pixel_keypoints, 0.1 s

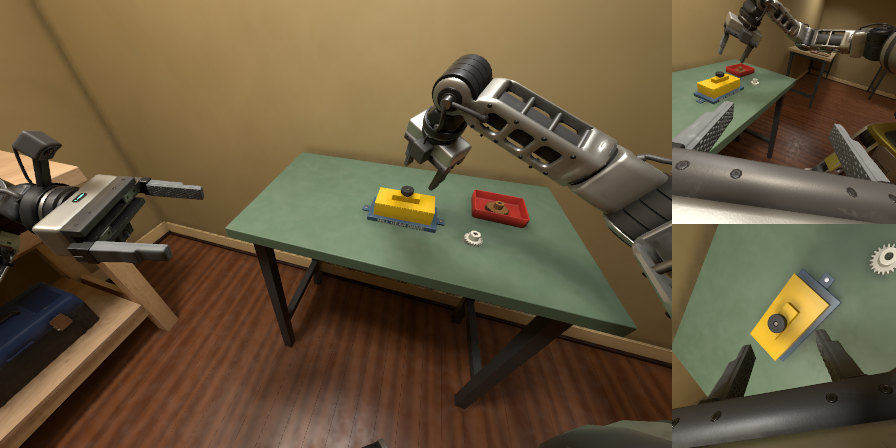R 189 -115 538, 5 39 92, 56 75 -35, 70. L -215 -7 332, 99 7 15, 6 68 -73, 110. Camera 424, 0 -76 -65

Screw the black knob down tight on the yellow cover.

R613372429572400443604443467 L243480500
